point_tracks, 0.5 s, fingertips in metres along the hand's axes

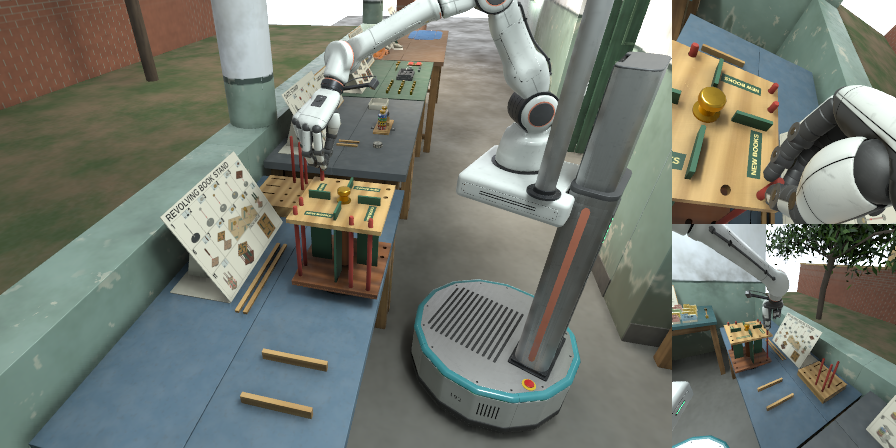R -37 -178 1180, 2 85 52, -58 43 -69, 0, tips 21 57 176, 34 78 178, 9 77 177, -15 61 79, -31 60 73. Base. Camera 816, -1 -84 -55
0: (320.4, 119.0, 1.117)
1: (324.0, 159.3, 1.186)
2: (319.8, 161.6, 1.173)
3 thumb: (0.021, 0.057, 0.176)
4 index: (0.034, 0.078, 0.178)
5 middle: (0.009, 0.077, 0.177)
6 ring: (-0.015, 0.061, 0.079)
7 little: (-0.031, 0.060, 0.073)
base: (0.000, 0.000, 0.000)

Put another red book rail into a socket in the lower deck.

0: (320.6, 123.5, 1.126)
1: (323.9, 163.4, 1.194)
2: (319.7, 165.7, 1.180)
3 thumb: (0.022, 0.065, 0.174)
4 index: (0.032, 0.073, 0.176)
5 middle: (0.009, 0.074, 0.176)
6 ring: (-0.014, 0.061, 0.080)
